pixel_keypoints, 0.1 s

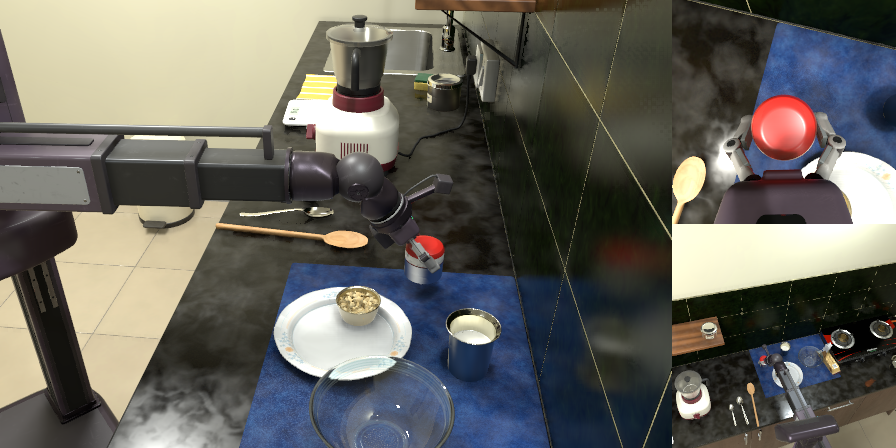R 148 51 1048, 59 61 53, 20 53 -83, 61. Camera 1523, 0 -85 -53

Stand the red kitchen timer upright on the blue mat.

R549497514582547508596583518
